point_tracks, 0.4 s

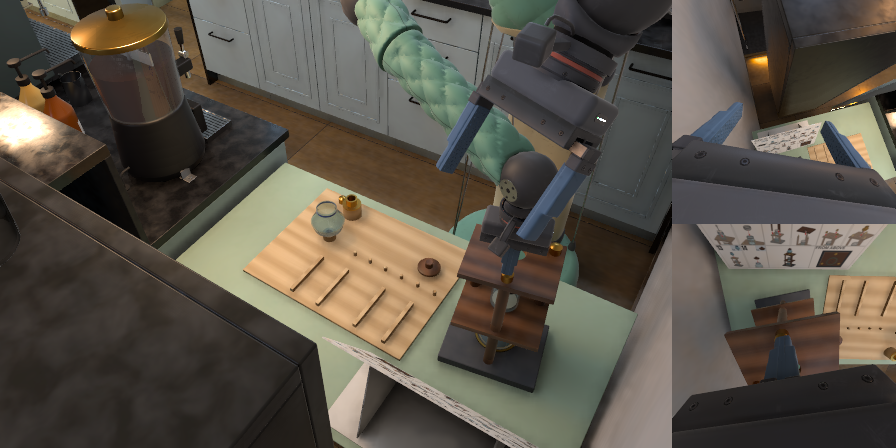R 309 76 1046, 6 69 72, -93 -23 30, 0. L 147 -31 562, -44 82 37, -49 -56 67, 110. Camera 1164, -7 -69 -72
0: (518.1, 219.0, 0.959)
1: (512.9, 267.1, 1.043)
2: (501.6, 264.3, 1.049)
10: (559.5, 76.8, 0.517)
11: (445.9, 157.4, 0.605)
12: (535.5, 229.0, 0.518)

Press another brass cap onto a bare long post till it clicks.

0: (516.6, 224.2, 0.970)
1: (511.6, 271.4, 1.053)
2: (500.4, 268.6, 1.060)
10: (559.8, 75.1, 0.517)
11: (446.2, 156.1, 0.605)
12: (535.9, 227.3, 0.518)
